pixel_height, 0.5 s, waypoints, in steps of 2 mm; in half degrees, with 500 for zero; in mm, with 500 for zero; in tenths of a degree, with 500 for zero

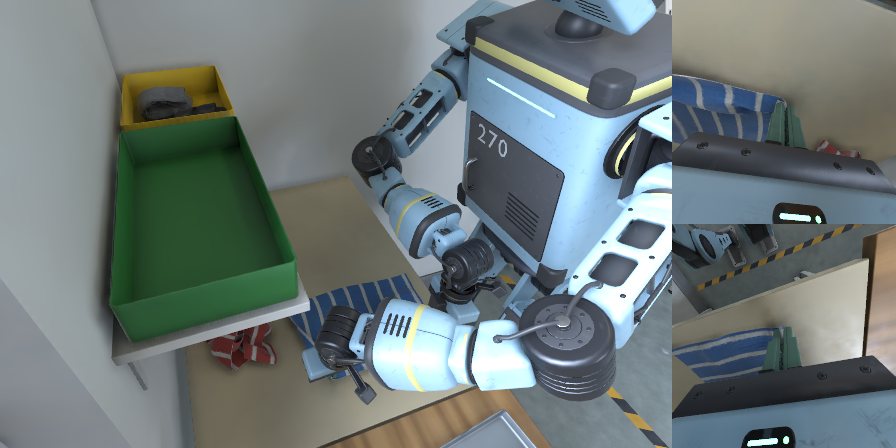R 240 739 518, -5 100 -2, 27 -1 -96, 2. L 0 747 422, -8 97 24, -93 1 -37, 2. Base. Camera 1553, 1 65 76, 100 -1 0

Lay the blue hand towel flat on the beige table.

R442333404500500500498 L329374401495500498500 B500500500
